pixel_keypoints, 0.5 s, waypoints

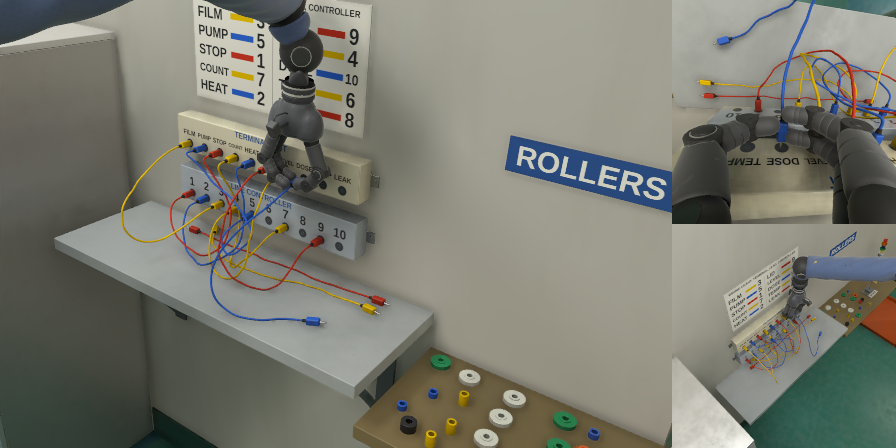R -86 -75 1269, -10 86 51, -82 -36 44, 4, tips 0 -17 159, 15 6 160, -15 13 159. Base. Camera 697, 5 -90 -43

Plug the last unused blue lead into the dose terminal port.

R461354505461442505453438503t500513493i500490494m500489494 B500500500
